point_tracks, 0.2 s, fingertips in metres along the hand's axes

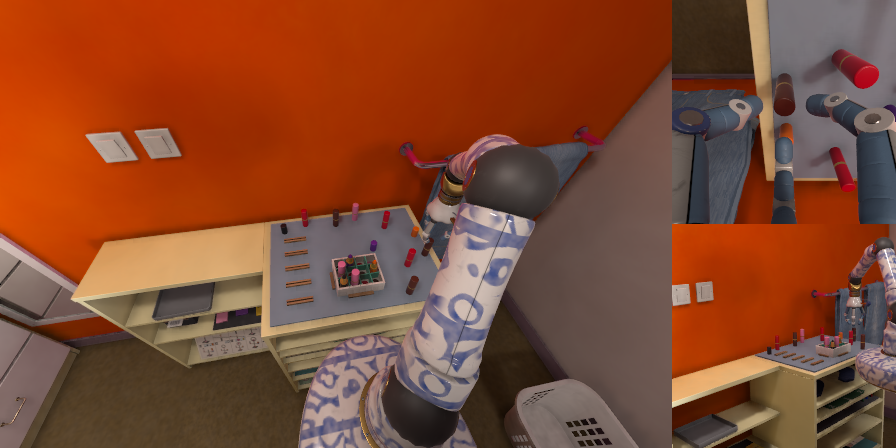R 310 33 788, 0 68 73, -94 -25 24, 44, tips 0 -30 147, 26 15 147, -26 15 147. Base. Camera 1551, 0 -68 -73
0: (444.4, 205.7, 0.700)
1: (442.7, 236.0, 0.780)
2: (422.1, 230.7, 0.795)
3 thumb: (0.000, -0.030, 0.147)
4 index: (0.026, 0.015, 0.147)
5 middle: (-0.026, 0.015, 0.147)
base: (0.000, 0.000, 0.000)

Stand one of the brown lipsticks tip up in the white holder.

0: (443.5, 207.7, 0.706)
1: (440.3, 237.1, 0.787)
2: (423.0, 232.7, 0.800)
3 thumb: (0.000, -0.024, 0.147)
4 index: (0.021, 0.012, 0.147)
5 middle: (-0.022, 0.013, 0.147)
